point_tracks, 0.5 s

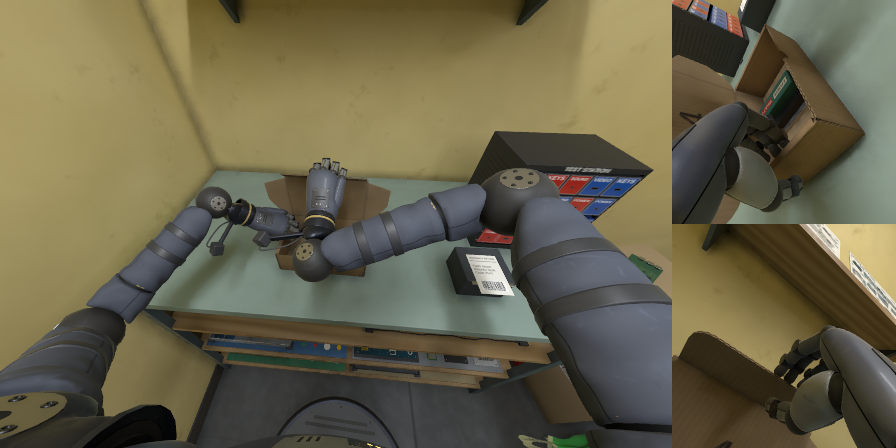R -30 -103 531, 10 -34 94, 4 -94 -34, 24, tips 15 28 124, 21 67 125, 5 67 125, -13 64 121, -28 65 109. L -156 43 671, 9 38 92, -99 -4 11, 28, tips 15 -26 124, 21 -68 125, 4 -69 125, -12 -69 121, -28 -71 109. Base. Head 7 46. Camera 572, 0 -70 -72
0: (312.8, 189.7, 0.419)
1: (322.2, 188.8, 0.539)
2: (322.7, 170.1, 0.524)
3: (0.015, 0.028, 0.124)
4: (0.021, 0.067, 0.125)
5: (0.005, 0.067, 0.125)
6: (-0.013, 0.064, 0.121)
7: (-0.028, 0.065, 0.109)
10: (268.3, 222.1, 0.560)
11: (275.3, 237.0, 0.674)
12: (290.7, 237.7, 0.668)
13: (0.015, -0.026, 0.124)
14: (0.021, -0.068, 0.125)
15: (0.004, -0.069, 0.125)
16: (-0.012, -0.069, 0.121)
17: (-0.028, -0.071, 0.109)
base: (0.000, 0.000, 0.000)
head: (0.120, 0.800)

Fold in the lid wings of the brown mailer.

0: (352.4, 181.2, 0.384)
1: (343.4, 195.4, 0.506)
2: (346.9, 170.7, 0.499)
3: (0.015, 0.022, 0.124)
4: (0.021, 0.073, 0.125)
5: (0.005, 0.072, 0.125)
6: (-0.013, 0.072, 0.121)
7: (-0.027, 0.074, 0.109)
10: (259.0, 201.1, 0.522)
11: (267.3, 224.3, 0.631)
12: (286.1, 222.8, 0.626)
13: (0.015, -0.023, 0.124)
14: (0.021, -0.071, 0.125)
15: (0.004, -0.071, 0.125)
16: (-0.012, -0.072, 0.121)
17: (-0.028, -0.074, 0.109)
